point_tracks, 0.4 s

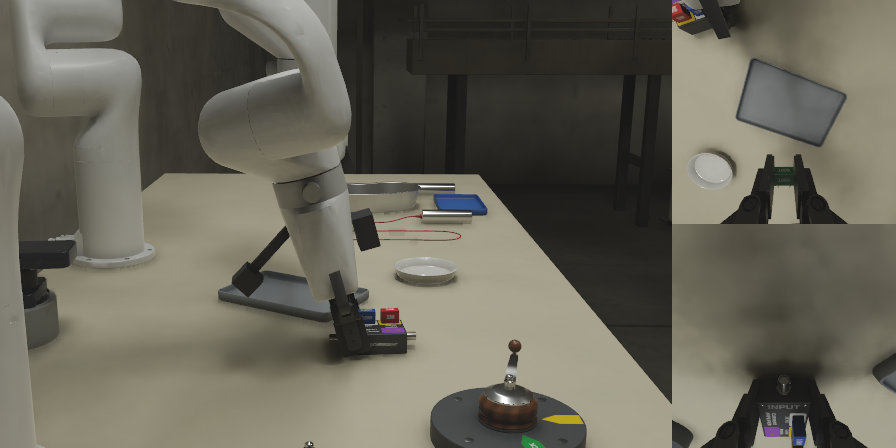R 15 111 907, 26 93 25, -8 -23 97, 44. L -37 -36 1081, 0 97 23, -98 -5 18, 19. Camera 349, 0 -97 -23
0: (319.5, 222.0, 0.877)
1: (351.1, 334.5, 0.876)
2: (345.6, 313.8, 0.938)
10: (306.5, 103.3, 1.053)
11: (292.5, 194.7, 1.085)
12: (321.4, 196.0, 1.078)

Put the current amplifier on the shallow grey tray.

0: (314.8, 197.4, 0.867)
1: (353.1, 307.0, 0.874)
2: (341.2, 291.5, 0.926)
10: (319.5, 100.2, 1.059)
11: (307.7, 191.3, 1.087)
12: (322.5, 192.8, 1.082)
